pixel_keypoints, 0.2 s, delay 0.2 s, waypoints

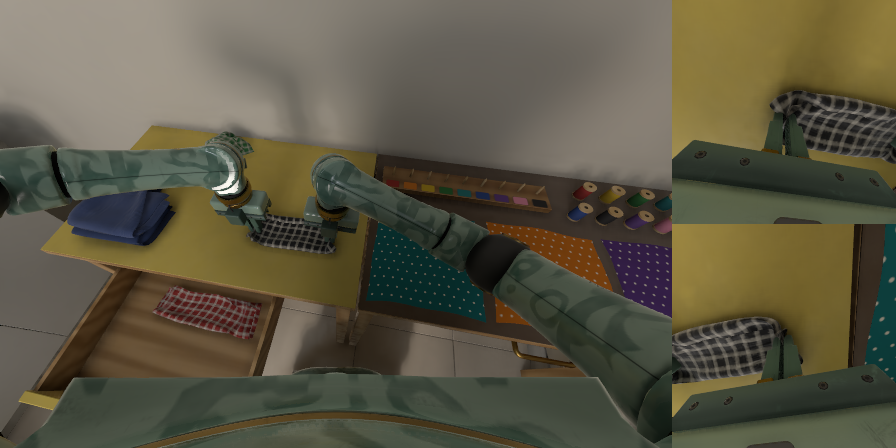R -14 31 608, -6 52 85, 99 17 -3, 3. L -200 6 623, 4 53 85, 99 11 -11, 6. Base. Head 0 58. Camera 1305, 0 -53 -85

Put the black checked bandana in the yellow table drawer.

R496475502490517501497518501 L401458499426503498413501500 B500500500
